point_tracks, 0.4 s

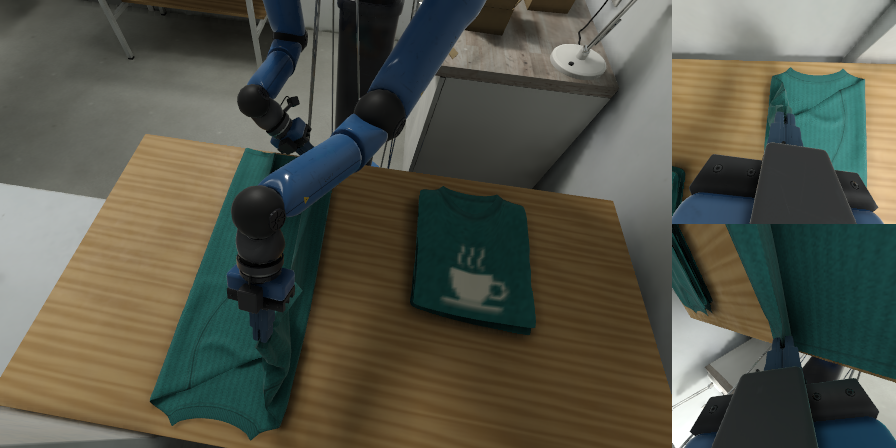R -58 -180 962, 61 48 63, -78 21 59, 5. L -124 182 594, -7 89 45, -96 -18 22, 3. Base. Camera 787, 3 -51 -86
0: (283.4, 129.1, 0.886)
1: (317.3, 156.1, 0.954)
2: (310.6, 158.9, 0.969)
10: (260.0, 271.4, 0.540)
11: (255.8, 328.1, 0.596)
12: (268.2, 331.5, 0.591)
base: (0.000, 0.000, 0.000)

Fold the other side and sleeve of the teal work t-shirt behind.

0: (281.0, 133.5, 0.902)
1: (314.6, 159.7, 0.969)
2: (307.8, 162.6, 0.985)
10: (243.4, 269.6, 0.552)
11: (241.9, 326.1, 0.607)
12: (251.8, 329.6, 0.601)
